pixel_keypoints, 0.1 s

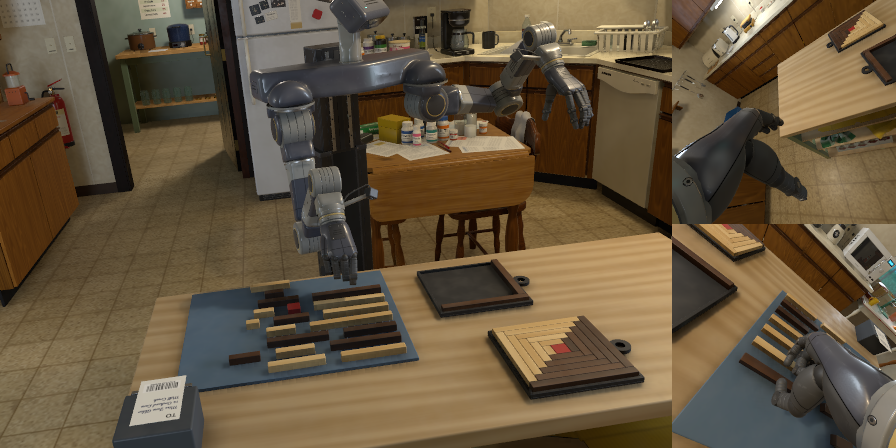R 32 130 1394, 12 91 39, 16 37 -92, 11, tips 17 29 107, 18 65 108, 6 44 74, -10 40 66, -21 39 60. L 597 -275 1629, 7 92 38, -42 -32 85, 96, tips 15 12 123, 21 -106 124, 4 -106 125, -13 -107 122, -28 -104 102. Base. Camera 696, -8 -92 -38

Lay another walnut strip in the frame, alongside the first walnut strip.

R504514500508580503510591498t500500500i500499500m500500500r500500500l500500500 L725276500 B500500500
